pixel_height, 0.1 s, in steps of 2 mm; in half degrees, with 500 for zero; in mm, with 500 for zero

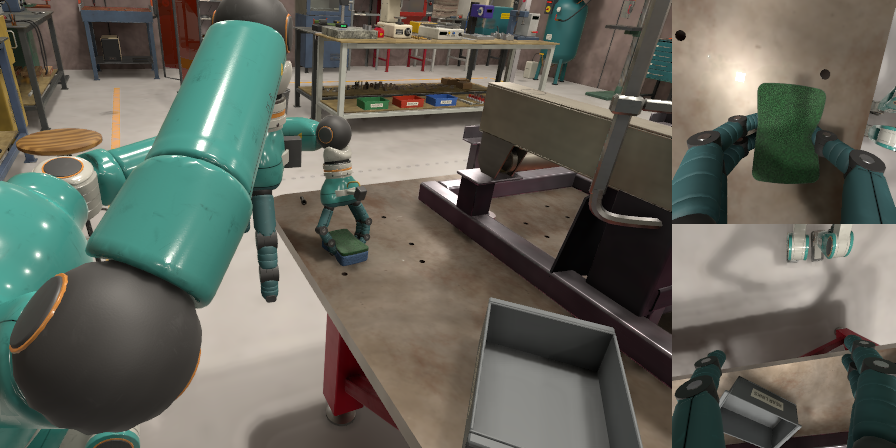R -74 275 458, 0 100 0, -27 0 96, 126, tips 0 -75 146, 12 74 147, -12 74 147. L 46 488 851, 16 96 -25, -85 1 -52, 44, tips 0 32 146, 12 -29 147, -12 -29 147. Camera 1268, 2 46 89, 100 -5 0

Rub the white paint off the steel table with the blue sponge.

R260249497 L345245388500500501485t500495499i500505499m500503500
